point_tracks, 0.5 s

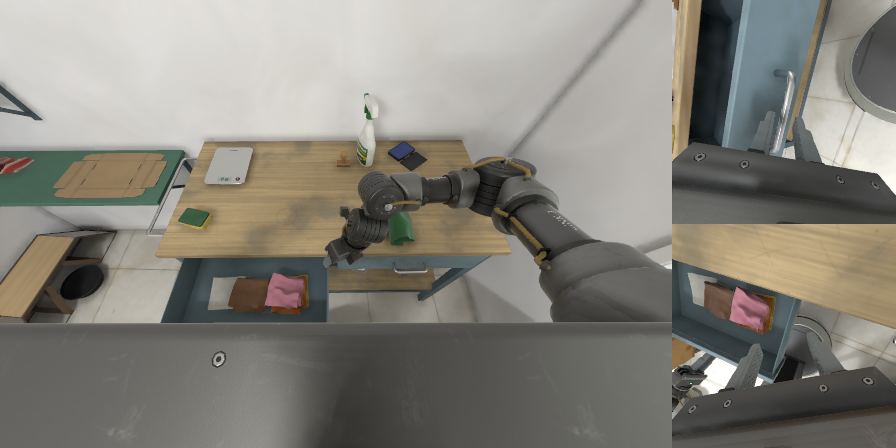R 4 103 665, -31 47 83, 83 -28 47, 63. L -297 413 680, 25 -28 93, 1 96 29, 26. Base. Head 0 59. Camera 1572, 0 -52 -86
0: (351.0, 241.2, 0.566)
1: (324.3, 262.7, 0.646)
2: (347.4, 252.8, 0.685)
10: (206.1, 399.0, 0.569)
11: (238.1, 365.0, 0.687)
12: (236.1, 353.2, 0.674)
base: (0.000, 0.000, 0.000)
head: (-0.001, 1.028)

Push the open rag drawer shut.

0: (373.5, 224.1, 0.548)
1: (344.1, 248.9, 0.630)
2: (366.4, 234.1, 0.672)
10: (211.3, 392.4, 0.585)
11: (241.7, 360.3, 0.702)
12: (239.8, 348.6, 0.689)
